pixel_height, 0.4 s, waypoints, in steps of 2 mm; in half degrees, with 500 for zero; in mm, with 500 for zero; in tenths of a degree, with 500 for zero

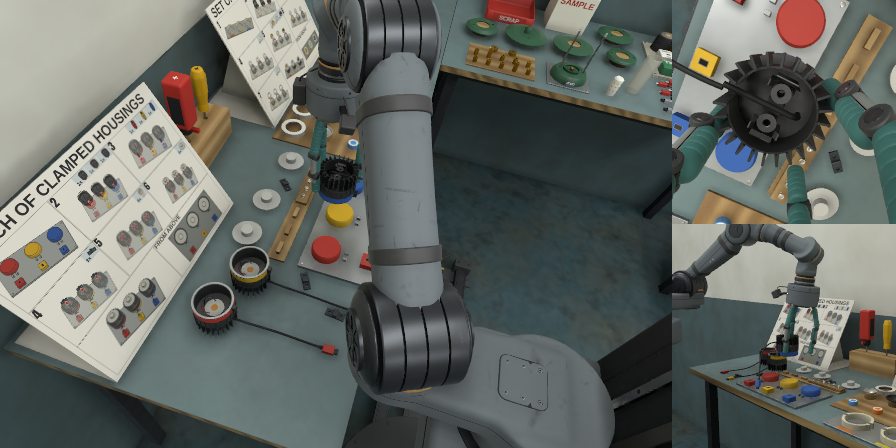R 51 592 596, 4 99 -13, -60 -8 -80, 82. Base. Camera 1521, 8 78 62, 99 -10 0

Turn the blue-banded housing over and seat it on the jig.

R345146459501500500488 B500500500
